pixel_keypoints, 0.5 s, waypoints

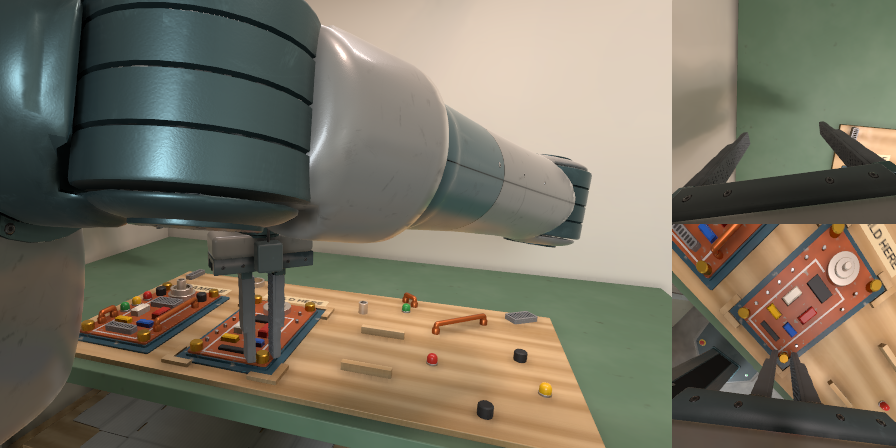R -101 171 603, -2 98 20, 91 -6 41, 23. L -480 -5 1033, -3 98 20, 100 4 -5, 128. Base. Camera 328, 3 -98 -20

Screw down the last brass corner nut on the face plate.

R425559500424695480427673520 L292419500 B500500500
